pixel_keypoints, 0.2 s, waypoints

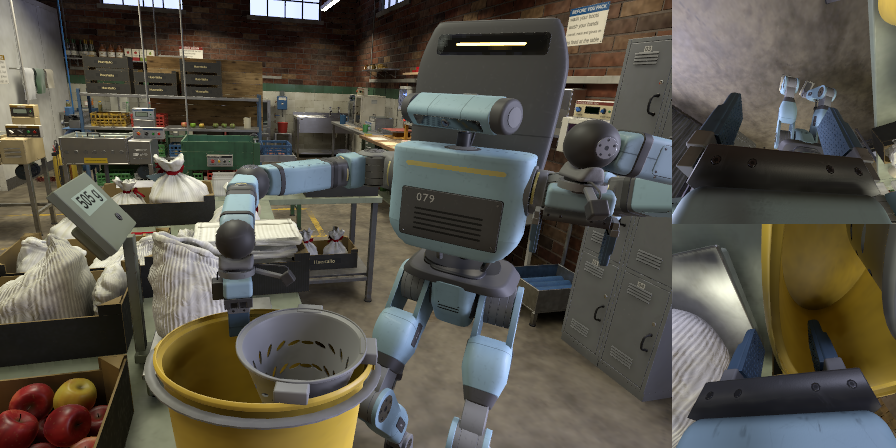R -196 197 862, -2 97 24, 25 24 -94, 55. L 388 42 716, -4 95 30, -89 -18 42, 94. Camera 705, 4 -95 -31

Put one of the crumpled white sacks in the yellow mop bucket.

R400560500 L745432500692527500768547501
